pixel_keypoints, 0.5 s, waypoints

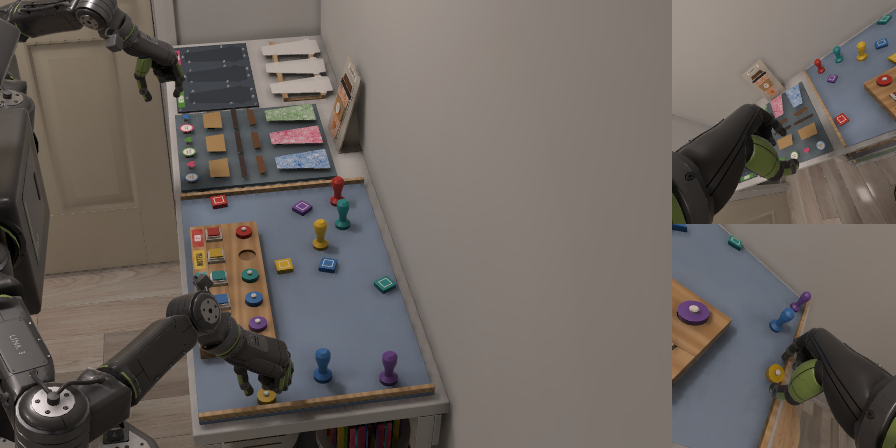R -115 269 1590, -1 78 62, 98 -11 14, 26, tips 15 18 125, 15 76 126, 6 43 74, -10 41 66, -22 39 59. L -357 -268 1964, -1 79 62, -95 18 -24, 26, tips 15 -18 125, 15 -76 126, 6 -43 74, -10 -40 66, -22 -39 59. Base. Camera 2046, 1 -78 -62

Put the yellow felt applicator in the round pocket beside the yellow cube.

R427672505415750505446745505t500500500i500500500m500500500r500500500l500500500 L321225500313306500339302500t500501500i500500500m500500500r500500500l500500500 B500500500
